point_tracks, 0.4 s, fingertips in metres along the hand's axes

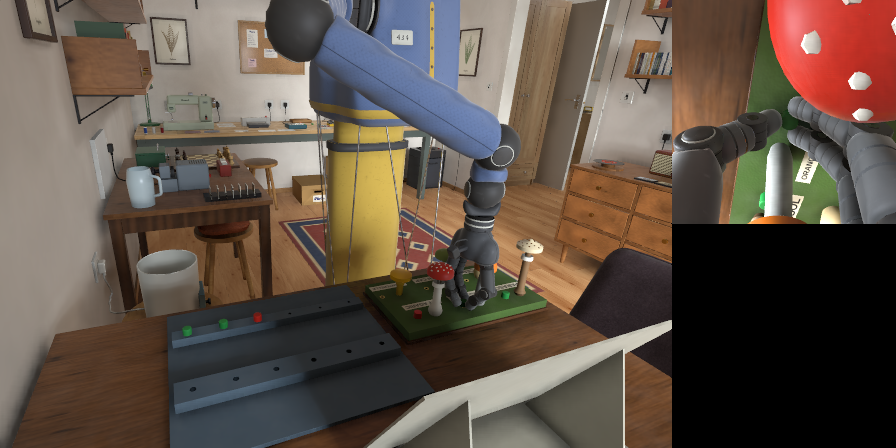R 300 173 932, -2 93 38, -53 -33 78, 5, tips 0 -14 176, 15 13 177, -15 15 178. Base. Camera 1293, 3 -93 -36
0: (473.0, 251.3, 0.887)
1: (469.5, 300.8, 0.922)
2: (461.0, 295.6, 0.941)
3 thumb: (0.000, -0.014, 0.176)
4 index: (0.015, 0.013, 0.177)
5 middle: (-0.015, 0.015, 0.178)
base: (0.000, 0.000, 0.000)

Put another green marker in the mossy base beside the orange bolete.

0: (473.0, 251.4, 0.886)
1: (475.2, 304.3, 0.909)
2: (455.8, 292.5, 0.954)
3 thumb: (0.000, -0.030, 0.176)
4 index: (0.015, 0.030, 0.178)
5 middle: (-0.015, 0.030, 0.178)
